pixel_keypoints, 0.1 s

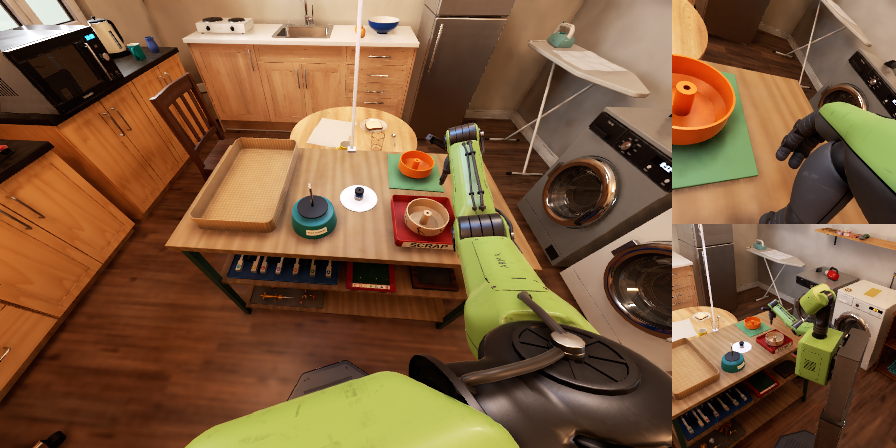R 392 -167 788, 0 61 79, 72 -55 43, 54, tips 14 12 124, 24 81 125, 6 81 125, -10 40 66. Base. Head -15 52. Camera 633, 0 -62 -78

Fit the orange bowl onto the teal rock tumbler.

R623383508604434510613422504t500500500i500500500m500500500r500500500 B544500500 E500499
